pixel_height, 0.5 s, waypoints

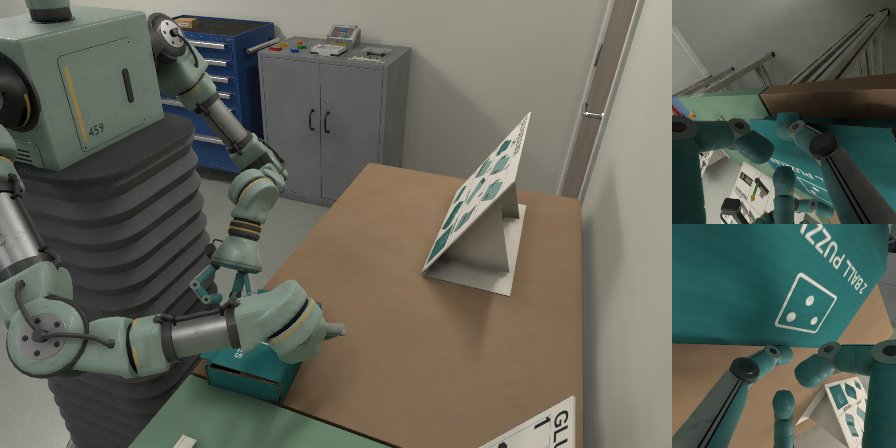R -53 632 631, 4 80 60, 34 -58 74, 11, tips 0 1 146, 17 9 108, -17 10 109. L -203 634 693, -21 76 -62, 17 65 74, 9, tips 0 0 147, 16 -9 108, -16 -9 108. Base. Camera 688, 0 53 85, 100 -1 0

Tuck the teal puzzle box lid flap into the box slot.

R303340055500499500501t500497501i500500501m500500500 L227317053489495482501t500501501i500500500m500500500 B500500500
